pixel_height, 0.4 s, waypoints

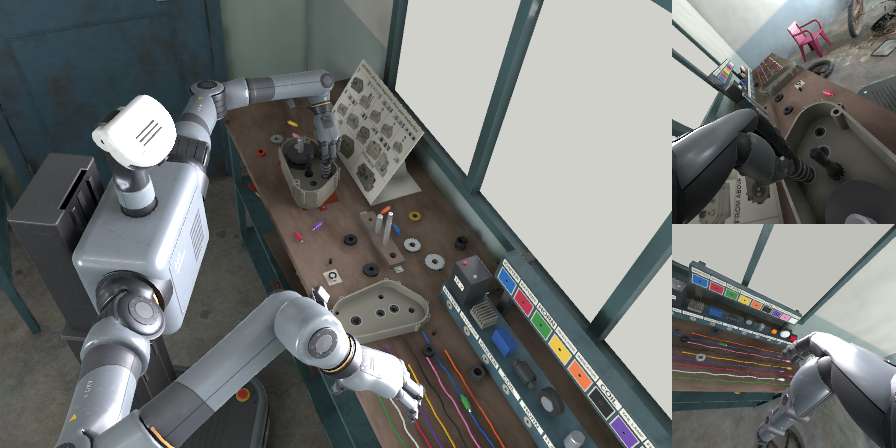R 103 853 401, 0 100 0, 100 0 -9, 96, tips 17 -13 122, 29 106 123, 6 107 125, -18 107 121. L 22 1183 1330, 3 100 -5, -40 6 92, 2, tips 16 -37 123, 24 -52 124, 6 -58 125, -14 -43 56. Base. Camera 1303, 4 75 66, 100 -5 0

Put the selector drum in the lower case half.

R373391450 L323158113500500500498t503477491i499509495m500515492r500500500 B500500500
